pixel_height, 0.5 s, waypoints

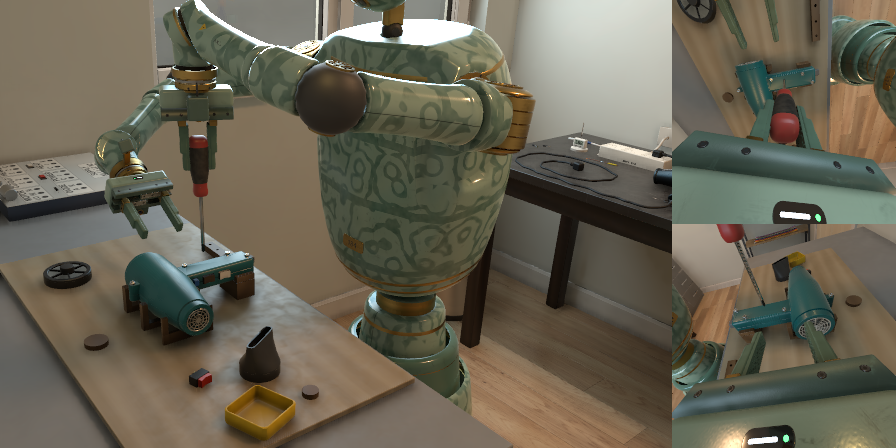R -295 466 1114, 56 42 -71, -78 -1 -62, 56. L -210 325 1058, 1 100 0, 97 -1 25, 29. Base. Camera 586, 1 37 93, 100 -4 0

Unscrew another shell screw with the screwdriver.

R159226120 L184163260500628500472
